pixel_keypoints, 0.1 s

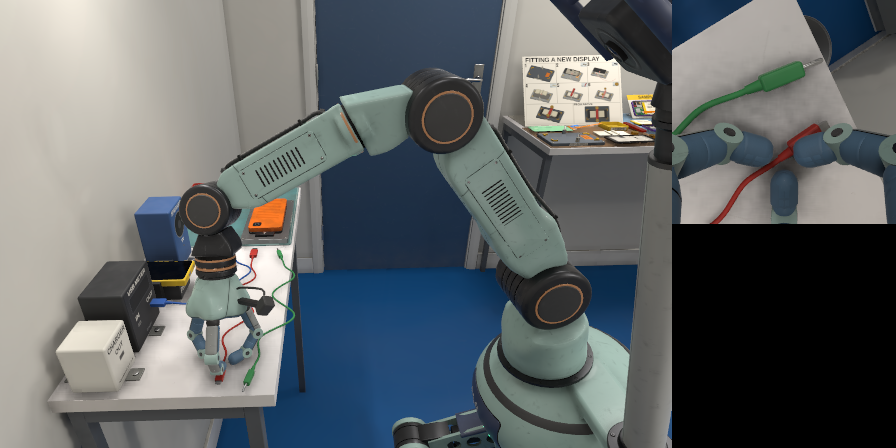R -176 222 679, 2 98 18, -86 11 -51, 17, tips 0 -17 133, 14 8 132, -15 9 133. Base. Camera 516, -2 -88 -47

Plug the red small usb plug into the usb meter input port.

R383604501400707503374719499t500500500i500500500m499500499 B500500500
